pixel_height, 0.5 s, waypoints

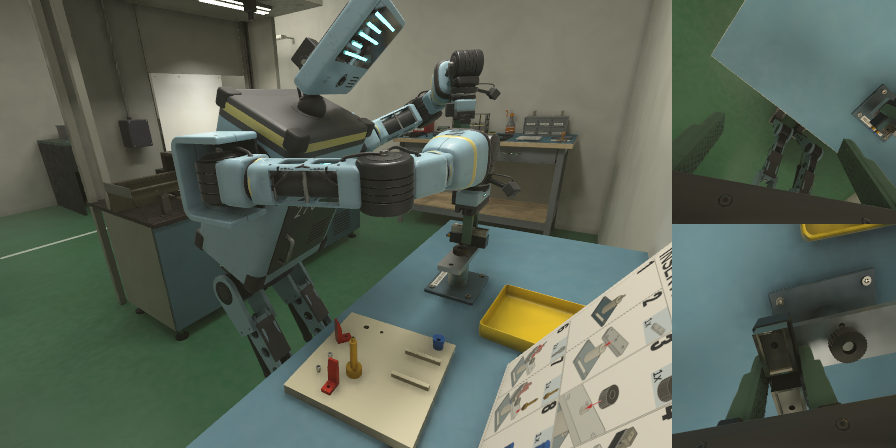R 309 327 773, 0 100 1, -59 1 -80, 29. L 348 139 1002, 0 100 1, -17 1 -99, 110. Base. Camera 434, -1 34 94, 100 4 0

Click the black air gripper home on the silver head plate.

R468240094500500500471 L459143296 B500500500
